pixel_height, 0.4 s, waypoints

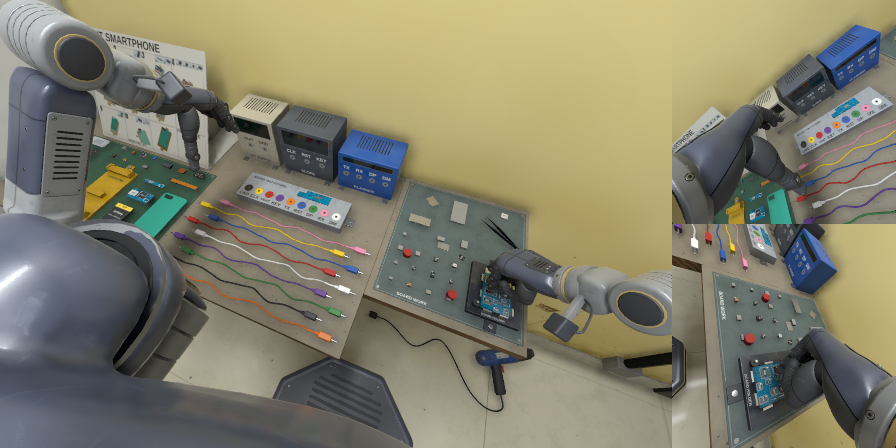R 326 531 200, 0 100 0, -46 0 89, 0, tips 21 44 80, 17 48 125, 6 44 74, -10 40 66, -22 39 60. L -229 334 407, 0 100 0, -37 0 -93, 96, tips 15 12 123, 21 -106 124, 4 -106 125, -13 -107 122, -28 -104 102. Base. Camera 570, 0 83 56, 100 0 0

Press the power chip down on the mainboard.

R493288037t500500500i500500500m500500500r500500500l500500500 L213144236500500500500 B500500500
